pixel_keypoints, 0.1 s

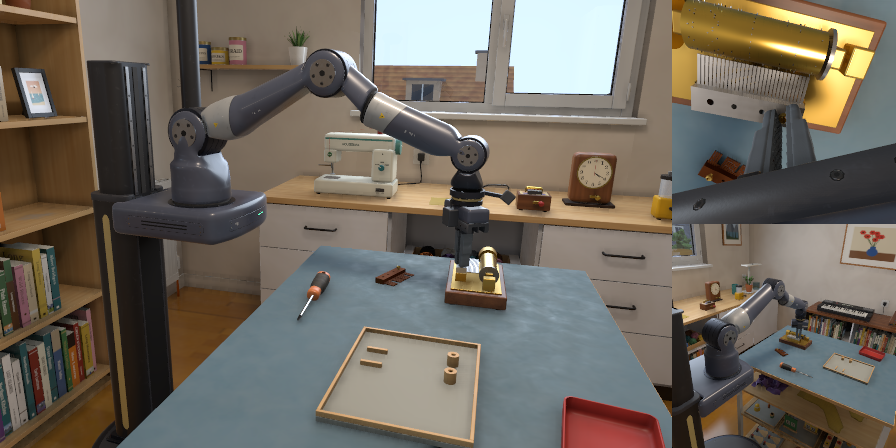R 266 75 1088, -1 97 26, 24 25 -94, 8. Base. Camera 422, 2 -97 -26

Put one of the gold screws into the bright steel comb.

R628470499622547507626558492 B500500500
